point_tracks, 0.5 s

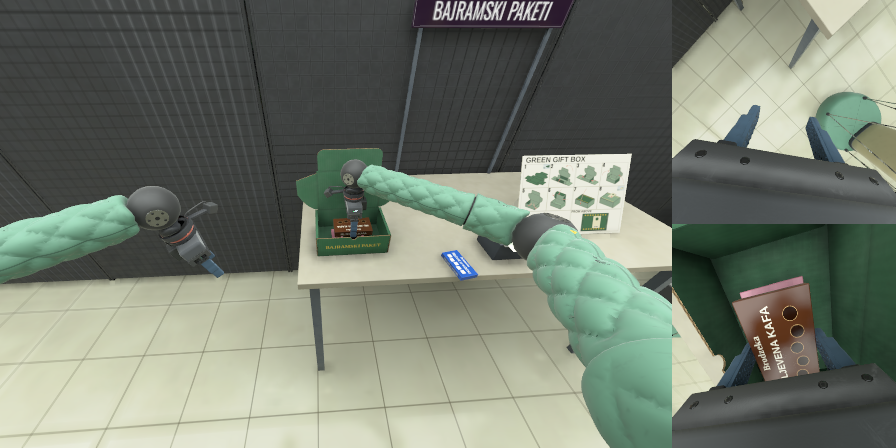R 57 7 907, 0 78 62, -8 -62 78, 79. L -322 104 653, 20 65 73, 62 49 -61, 65. Base. Camera 641, 0 -78 -63
0: (352.3, 196.9, 0.833)
1: (352.5, 233.7, 0.869)
2: (349.1, 216.7, 0.946)
10: (182.4, 234.3, 0.566)
11: (217.5, 272.6, 0.627)
12: (207.3, 253.3, 0.680)
base: (0.000, 0.000, 0.000)

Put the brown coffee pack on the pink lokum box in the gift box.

0: (351.7, 204.3, 0.849)
1: (352.4, 241.8, 0.878)
2: (348.4, 221.4, 0.969)
10: (182.2, 234.3, 0.565)
11: (217.4, 272.7, 0.627)
12: (207.2, 253.4, 0.679)
